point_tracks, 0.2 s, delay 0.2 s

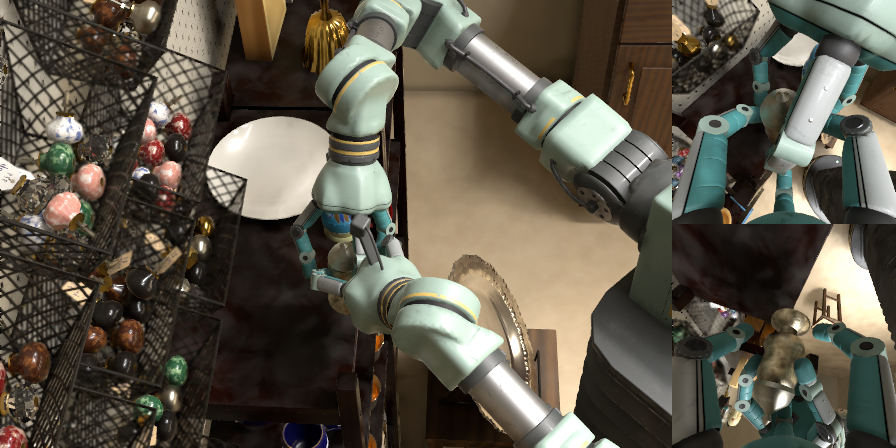R 14 61 1297, -4 93 37, 96 14 -25, 75, tips 0 -47 146, 39 22 146, -39 22 146. L 18 65 1284, -35 -14 92, 57 -82 9, 44, tips 0 29 146, 26 -16 146, -27 -15 146. Camera 1176, -7 -62 -79
0: (351.3, 180.5, 1.252)
1: (310.0, 266.9, 1.309)
2: (384.2, 278.9, 1.285)
3: (0.000, -0.047, 0.146)
4: (0.039, 0.022, 0.146)
5: (-0.039, 0.022, 0.146)
10: (389.1, 296.9, 1.173)
11: (364.5, 254.8, 1.287)
12: (334.5, 298.2, 1.281)
13: (0.000, 0.029, 0.146)
14: (0.026, -0.016, 0.146)
15: (-0.027, -0.015, 0.146)

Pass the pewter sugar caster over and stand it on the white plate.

0: (351.4, 180.2, 1.252)
1: (319.2, 268.2, 1.305)
2: (374.9, 277.2, 1.287)
3: (0.000, -0.033, 0.147)
4: (0.028, 0.016, 0.147)
5: (-0.028, 0.016, 0.147)
10: (389.0, 297.0, 1.173)
11: (360.9, 259.9, 1.286)
12: (338.0, 293.1, 1.281)
13: (0.000, 0.023, 0.144)
14: (0.019, -0.012, 0.144)
15: (-0.019, -0.011, 0.143)
